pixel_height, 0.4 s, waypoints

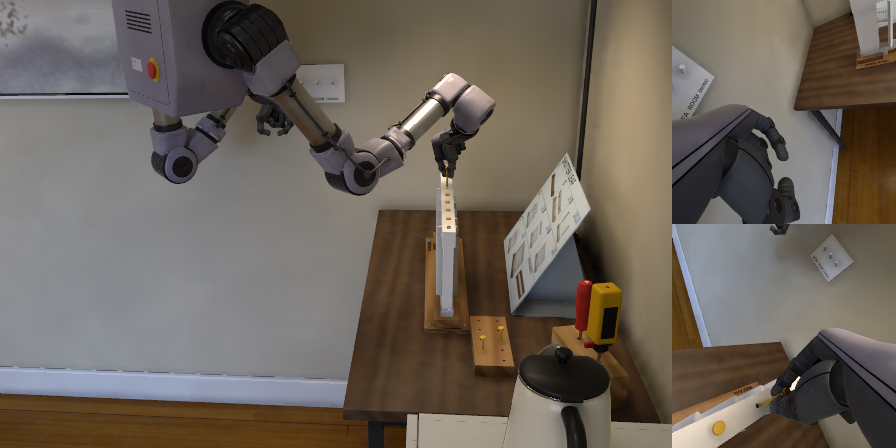R 253 577 1747, 12 98 17, -48 -9 87, 0, tips 15 39 125, 21 53 126, 5 44 65, -12 42 58, -28 40 52. L -191 547 2016, -13 99 -3, -80 -12 -58, 9, tips 15 -29 108, 22 -63 109, 5 -43 74, -11 -40 66, -27 -37 60. Base. Camera 853, -1 37 93, 100 3 0

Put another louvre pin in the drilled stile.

R447174268t502509497i499492497m500500500r500499501l500500500 L272135306500499500501t500500500i500500500m500500499r500500499l500500499 B500500500
